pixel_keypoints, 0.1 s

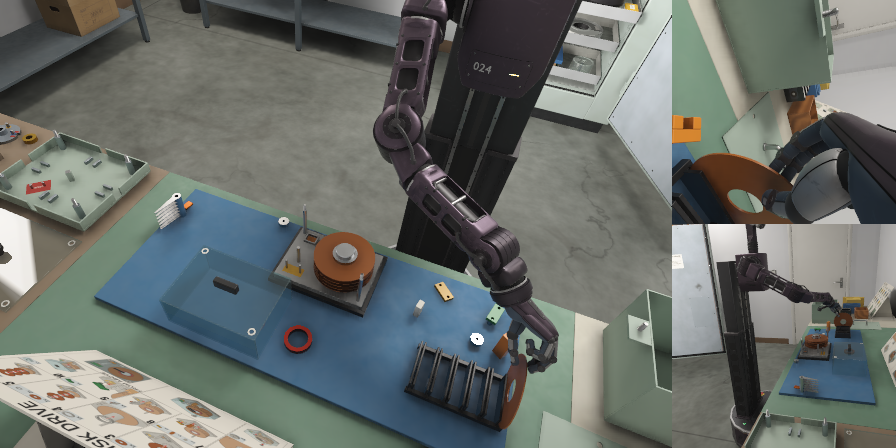R 317 232 722, -18 96 23, 94 24 -25, 13, tips 12 26 104, 20 52 105, 5 52 105, -8 34 55, -18 33 50. Base. Camera 799, 5 -67 -74

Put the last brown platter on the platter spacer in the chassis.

R707605501674698502697708500t500500500i500500500m500500499r500500500l500500500 B500500500
